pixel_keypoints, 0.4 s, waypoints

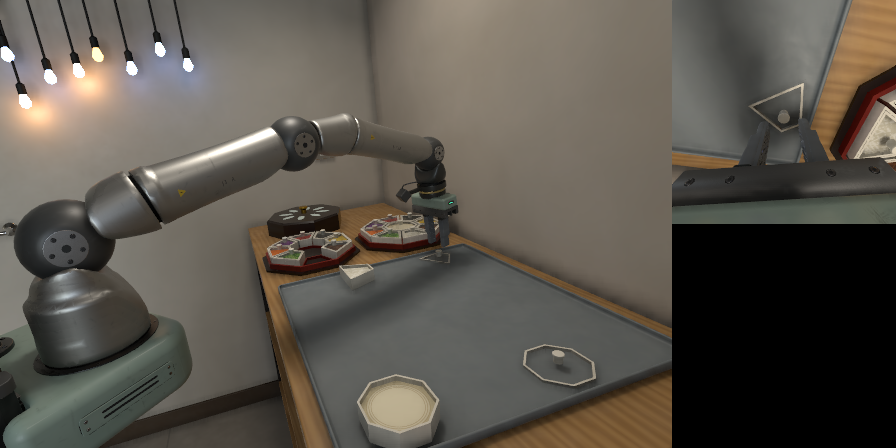R 261 40 981, 19 93 31, -53 -16 83, 34. Camera 1208, -12 -96 -26

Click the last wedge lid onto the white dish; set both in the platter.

R595473508609542507593535507
